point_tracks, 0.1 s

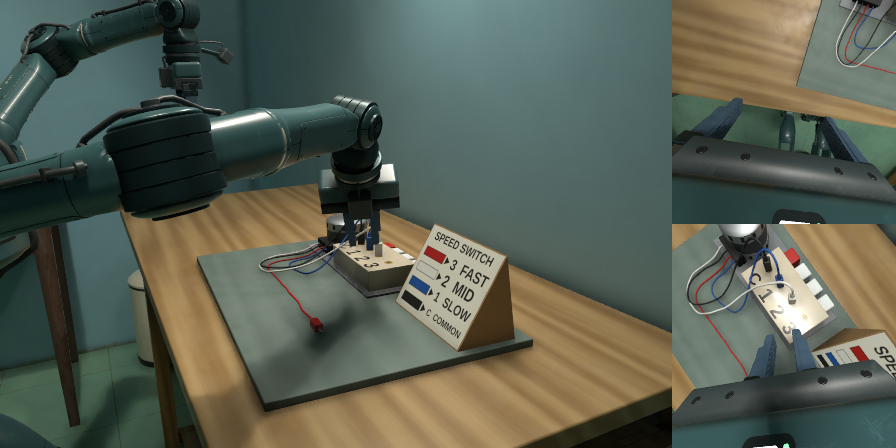R 43 18 845, 10 71 70, 99 -9 -6, 24. L -282 -185 1054, 3 96 27, 38 24 -90, 110. Base. Camera 354, -3 -96 -27
0: (356.7, 174.9, 0.762)
1: (348.5, 236.1, 0.847)
2: (376.9, 233.7, 0.844)
10: (182.4, 62.2, 1.022)
11: (193.5, 130.0, 0.996)
12: (184.3, 124.4, 1.113)
base: (0.000, 0.000, 0.000)

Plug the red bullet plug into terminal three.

0: (348.7, 169.9, 0.762)
1: (341.5, 240.8, 0.830)
2: (370.2, 237.4, 0.829)
10: (182.4, 62.2, 1.022)
11: (193.6, 130.0, 0.996)
12: (184.3, 124.4, 1.113)
